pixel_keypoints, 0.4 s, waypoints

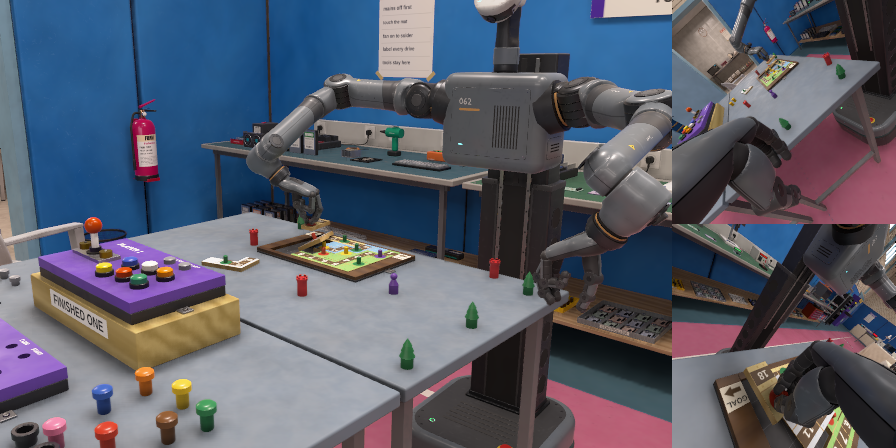R -76 -15 1812, 15 95 27, 97 -9 -22, 0, tips 15 39 122, 24 55 125, 6 54 124, -14 43 57. L 395 128 1073, -1 97 25, 65 20 -74, 34, tips 17 -21 123, 26 -72 125, 6 -72 125, -13 -40 66. Base. Camera 511, 0 -97 -25

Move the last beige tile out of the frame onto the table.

R466429500470489500476488500t504524490i499486494m500490494r500500500 L736509500744618498713603502t500500500i500500500m500500500r500500499 B500500500
